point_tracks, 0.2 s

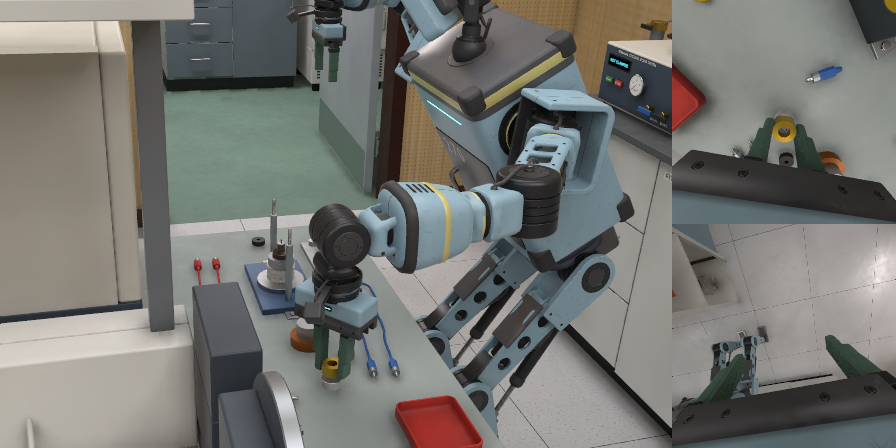R -26 -382 2037, -4 91 41, -30 -41 86, 110. L -5 204 1188, -5 91 42, -83 -27 49, 29. Base. Camera 716, 4 -91 -42
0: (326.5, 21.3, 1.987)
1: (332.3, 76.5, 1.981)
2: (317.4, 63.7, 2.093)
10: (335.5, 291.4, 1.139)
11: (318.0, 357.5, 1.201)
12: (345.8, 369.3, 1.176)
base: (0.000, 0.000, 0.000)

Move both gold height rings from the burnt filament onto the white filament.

10: (335.4, 294.4, 1.141)
11: (320.4, 361.3, 1.200)
12: (343.0, 371.0, 1.181)
